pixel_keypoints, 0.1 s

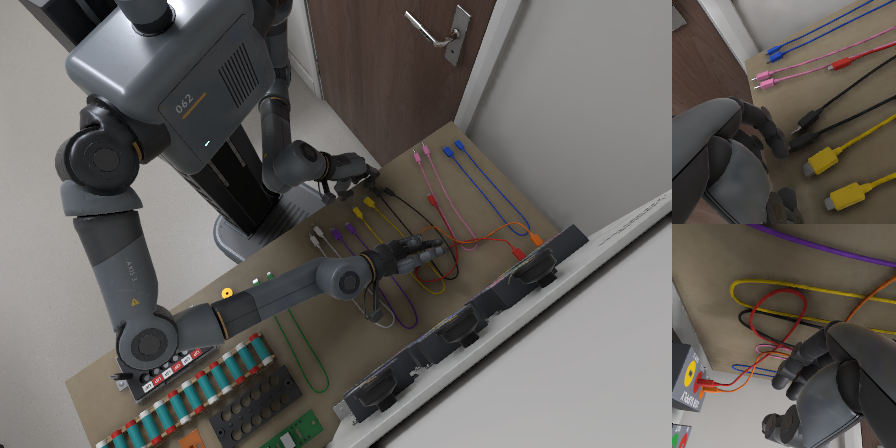R 213 54 832, 93 -31 -19, 17 -8 98, 24, tips 17 26 124, 25 67 125, 6 67 124, -13 40 67. L 54 -83 976, 20 48 86, -79 60 -15, 15, tips 17 -25 108, 26 -68 109, 6 -44 75, -13 -40 66. Base. Camera 911, -8 -33 -94

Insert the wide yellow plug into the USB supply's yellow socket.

R546561500601539504599535497t500500500i500500500m500500500r500500500 L513407514514459512527444513t500501500i500500500m500500500r500500499 B500500500
